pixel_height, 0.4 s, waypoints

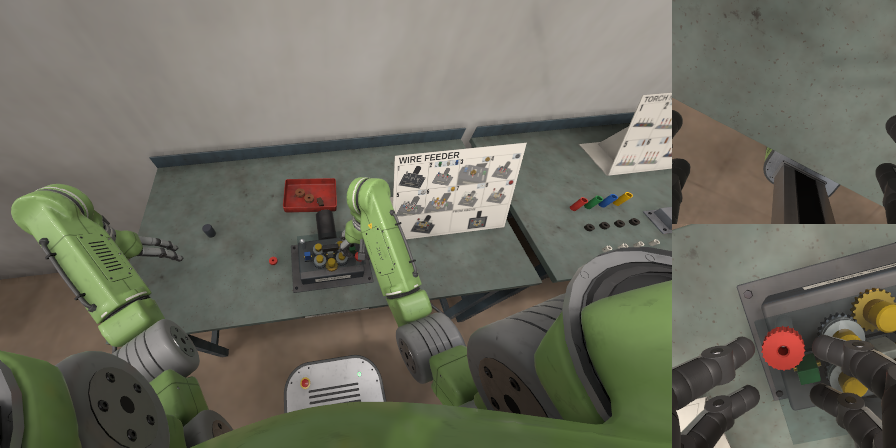R 71 699 346, 0 100 0, -100 1 9, 36, tips 19 -26 146, 18 26 146, -18 26 146, -18 -25 146. L -472 620 254, 0 100 0, 80 0 61, 126, tips 18 74 147, 18 -74 147, -18 -74 147, -18 74 147. Base. Head -8 58. Camera 830, 0 85 53, 100 0 0

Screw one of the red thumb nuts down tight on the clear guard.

R356250131501432501499t500500500i500500500m500500500r500501500 L145268210 B500500500 E499499
